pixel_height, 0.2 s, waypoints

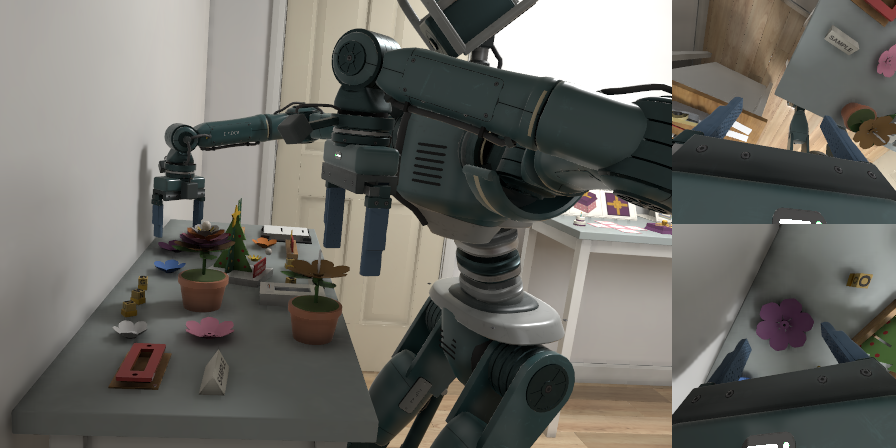R -335 312 1327, 0 100 1, 60 -1 80, 98. L 31 160 653, 1 100 -1, -34 1 94, 109. Base. Camera 367, 2 20 98, 100 -9 0

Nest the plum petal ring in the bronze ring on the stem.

R177230049 L349249207 B500500500
